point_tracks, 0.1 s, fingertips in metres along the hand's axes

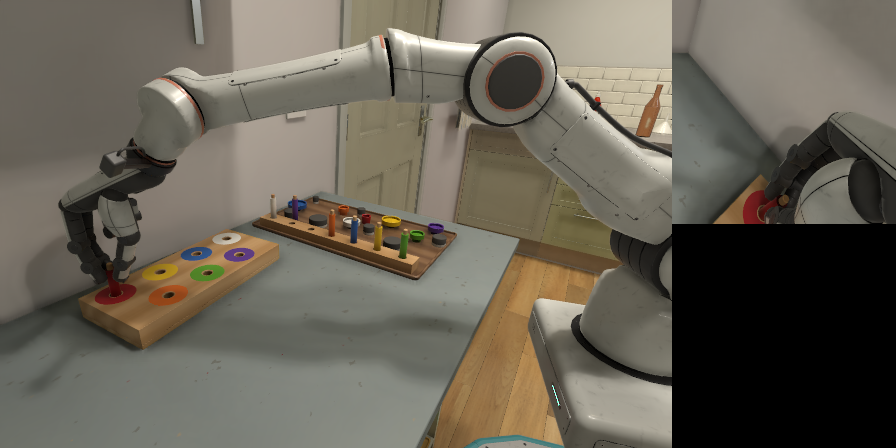R -359 73 597, -7 93 37, -97 -14 18, 4, tips 21 52 176, 34 77 178, 9 77 178, -15 61 79, -31 59 72. Base. Camera 1248, 3 -92 -39
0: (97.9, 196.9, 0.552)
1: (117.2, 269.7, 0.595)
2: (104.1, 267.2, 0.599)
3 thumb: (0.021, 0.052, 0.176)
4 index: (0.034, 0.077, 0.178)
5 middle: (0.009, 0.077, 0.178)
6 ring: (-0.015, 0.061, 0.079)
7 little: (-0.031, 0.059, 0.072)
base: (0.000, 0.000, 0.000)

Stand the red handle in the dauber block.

0: (97.8, 196.9, 0.553)
1: (117.1, 269.6, 0.595)
2: (103.8, 267.1, 0.600)
3 thumb: (0.021, 0.051, 0.176)
4 index: (0.034, 0.078, 0.178)
5 middle: (0.009, 0.078, 0.178)
7 little: (-0.030, 0.059, 0.072)
